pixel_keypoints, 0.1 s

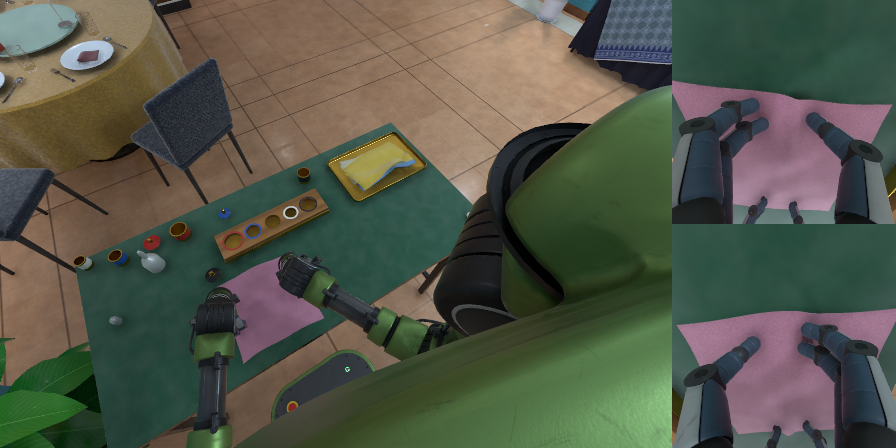R -116 181 917, 1 50 86, 49 75 -44, 43, tips 0 -35 146, 12 27 147, -12 22 147. L -289 267 868, 1 51 86, -49 -75 45, 46, tips 0 33 146, 12 -35 146, -12 -24 147. Base. Head -32 60. Camera 902, 0 -50 -87

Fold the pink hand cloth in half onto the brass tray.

R456565504458578501466599505t500498500i500499500m500495500 L386620503397627497402647508t500482496i500513498m500508497 B500500500 E501500
